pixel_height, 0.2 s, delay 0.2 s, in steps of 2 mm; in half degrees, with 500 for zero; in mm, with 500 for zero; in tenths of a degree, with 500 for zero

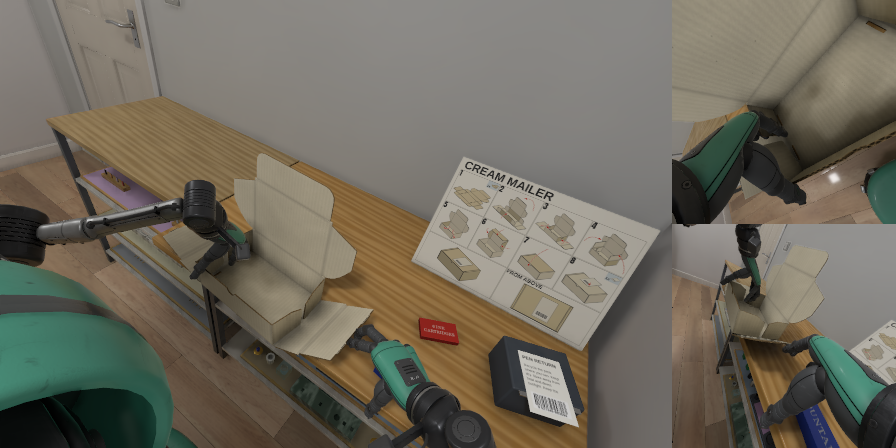R 120 535 272, -27 91 31, -25 -37 89, 96, tips 16 -13 123, 24 102 125, 6 106 125, -9 40 66, -21 39 59. L -187 547 499, -37 93 -6, -52 -26 -82, 93, tips 14 12 122, 20 -86 129, 7 -106 124, -16 -101 121, -28 -99 105. Base. Camera 1354, 9 62 78, 99 -14 0

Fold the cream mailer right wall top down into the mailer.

R358349424506474491500t500501500i500504499m501500500r500500500l500500500 L217264403499500501499t500500500i500500500m498501500r502501500l500500500 B500500500
